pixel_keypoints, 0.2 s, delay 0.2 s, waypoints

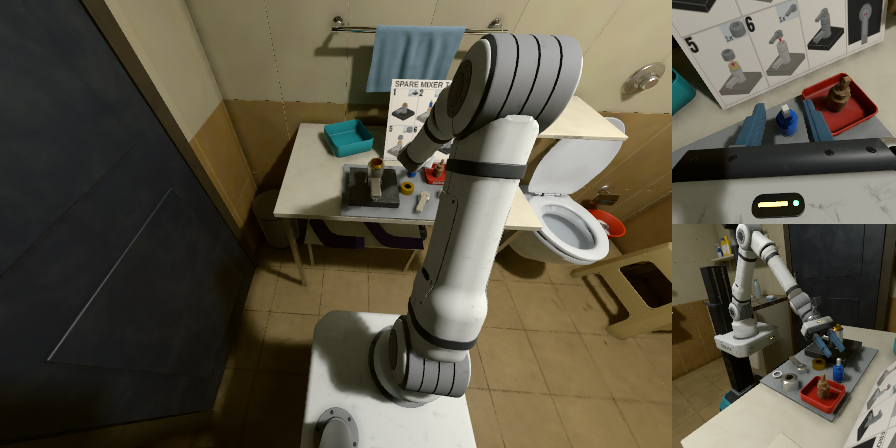R 295 -244 817, 36 -27 89, 90 36 -26, 44. Base. Camera 622, 0 -60 -80

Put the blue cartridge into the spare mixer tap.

R577404532571400527587407527 B500500500
